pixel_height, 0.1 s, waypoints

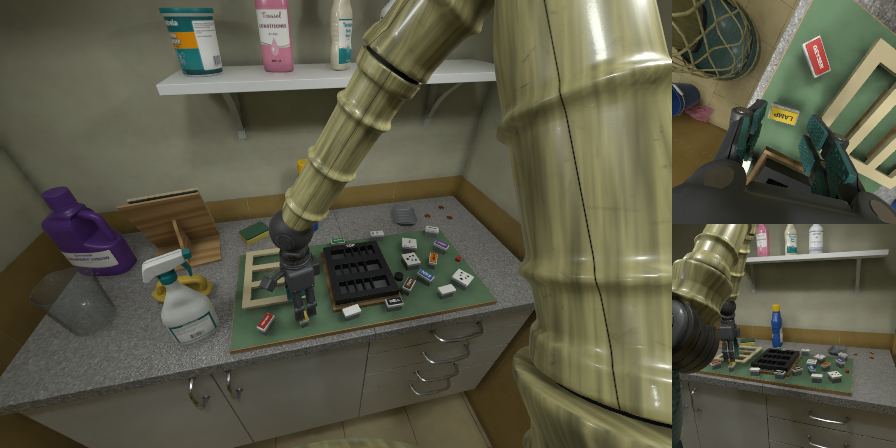R -86 562 409, 0 100 -1, -42 1 91, 54. Base. Head -15 38. Camera 658, 0 61 79, 100 0 0

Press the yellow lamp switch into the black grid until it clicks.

R300301096500499500500 B500500500 E501500
